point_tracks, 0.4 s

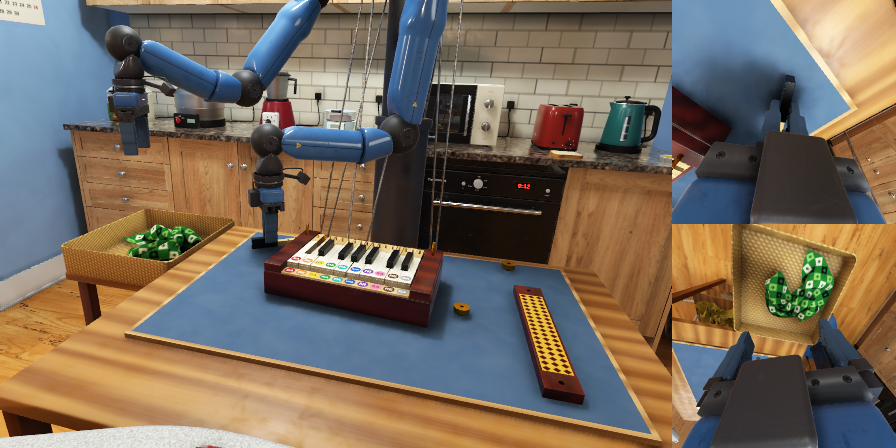R -471 -184 998, -3 94 34, -15 -34 93, 94. L -156 28 999, -3 94 33, -35 -32 88, 14. Base. Camera 401, 3 -94 -33
0: (129.7, 92.4, 0.957)
1: (129.3, 149.4, 0.945)
2: (143.2, 141.5, 1.051)
10: (268.1, 185.6, 0.959)
11: (267.7, 232.2, 1.014)
12: (270.9, 237.2, 0.984)
base: (0.000, 0.000, 0.000)

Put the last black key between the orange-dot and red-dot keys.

0: (129.6, 92.4, 0.957)
1: (129.2, 149.5, 0.945)
2: (143.1, 141.5, 1.051)
10: (267.9, 179.6, 0.954)
11: (267.9, 227.3, 1.006)
12: (270.3, 231.0, 0.983)
